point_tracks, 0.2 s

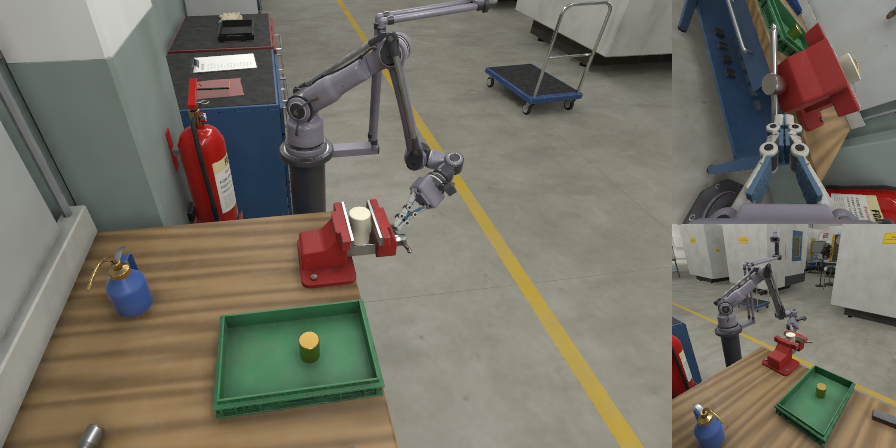R 159 -1 1077, -67 69 -27, -63 -73 -28, 0. Camera 1555, 0 -77 -64
0: (426.2, 191.4, 1.109)
1: (399.6, 225.6, 1.079)
2: (395.0, 219.9, 1.074)

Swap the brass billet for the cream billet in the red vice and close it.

0: (426.2, 206.8, 1.120)
1: (399.7, 241.0, 1.092)
2: (395.1, 235.5, 1.086)
